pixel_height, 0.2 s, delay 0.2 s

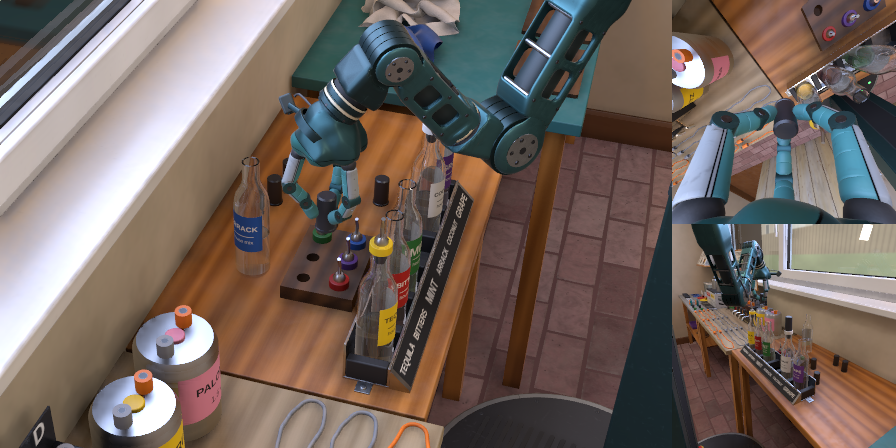R 12 881 1195, -1 100 -1, 99 1 16, 20, tips 0 -18 151, 18 10 152, -14 8 151. Base. Camera 1174, 2 60 80, 100 -3 0

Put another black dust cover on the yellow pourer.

R377189322500495499485t500526485i467480475m532482476 B500500500
